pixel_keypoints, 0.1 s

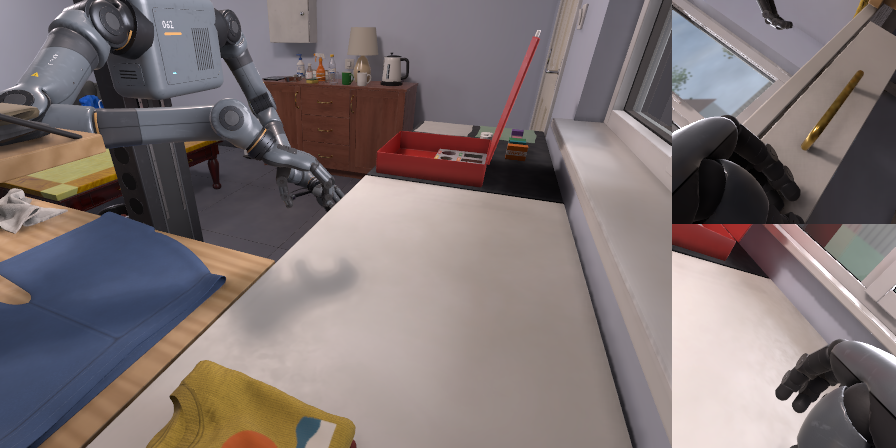R -63 -56 789, 17 86 48, 98 -19 -1, 61, tips 16 8 123, 27 85 124, 6 86 124, -16 86 121. L 7 -26 1172, 53 84 -12, -22 27 94, 11, tips 16 -33 124, 25 -60 125, 6 -61 125, -14 -61 121. Base. Camera 1199, 0 -88 -47

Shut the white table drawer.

R459380500451466500490454500t500500500i500500500m500500500r500500500 L485441498503489501506483493t500500500i500500500m500501499r499492502 B500500500
